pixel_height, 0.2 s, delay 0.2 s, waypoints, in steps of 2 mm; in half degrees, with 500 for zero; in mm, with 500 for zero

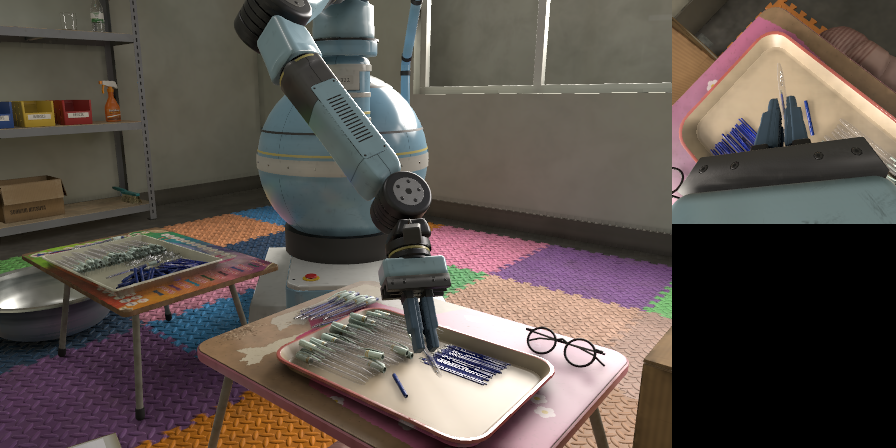R 121 349 719, 10 76 -64, -99 0 -15, 9. Camera 723, 0 24 97, 100 1 0

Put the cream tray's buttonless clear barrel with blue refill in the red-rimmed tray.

R431377161499499499497
